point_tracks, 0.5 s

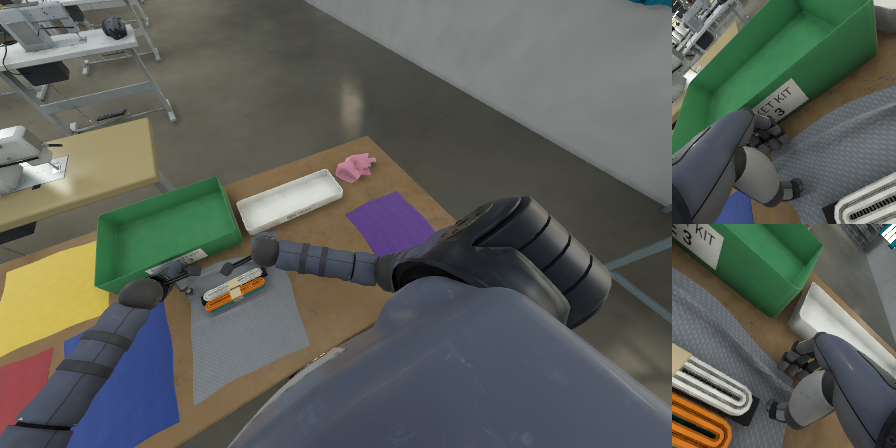R -234 108 750, 0 56 83, -50 -72 48, 40, tips 15 20 124, 21 74 126, 4 74 125, -12 75 122, -28 77 109. L -457 181 700, 0 56 83, 50 72 -48, 48, tips 15 -16 124, 21 -79 126, 4 -78 125, -13 -79 122, -27 -81 109. Base. Head -40 56. Camera 700, 0 -56 -83
0: (254.6, 237.0, 0.650)
1: (268.3, 262.5, 0.735)
2: (262.1, 248.4, 0.764)
3: (0.015, 0.020, 0.124)
4: (0.021, 0.074, 0.126)
5: (0.004, 0.074, 0.125)
6: (-0.012, 0.075, 0.122)
7: (-0.028, 0.077, 0.109)
10: (164.2, 265.7, 0.600)
11: (190.6, 290.4, 0.683)
12: (186.7, 272.0, 0.716)
13: (0.015, -0.016, 0.124)
14: (0.021, -0.079, 0.126)
15: (0.004, -0.078, 0.125)
16: (-0.013, -0.079, 0.122)
17: (-0.027, -0.081, 0.109)
base: (0.000, 0.000, 0.000)
head: (-0.695, 0.976)

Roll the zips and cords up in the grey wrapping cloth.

0: (255.3, 238.4, 0.658)
1: (268.8, 263.4, 0.742)
2: (262.6, 249.5, 0.771)
3: (0.015, 0.019, 0.124)
4: (0.021, 0.075, 0.125)
10: (165.3, 266.3, 0.604)
11: (191.4, 290.9, 0.687)
12: (187.5, 272.5, 0.720)
13: (0.015, -0.015, 0.124)
14: (0.021, -0.079, 0.125)
15: (0.004, -0.079, 0.125)
17: (-0.028, -0.081, 0.109)
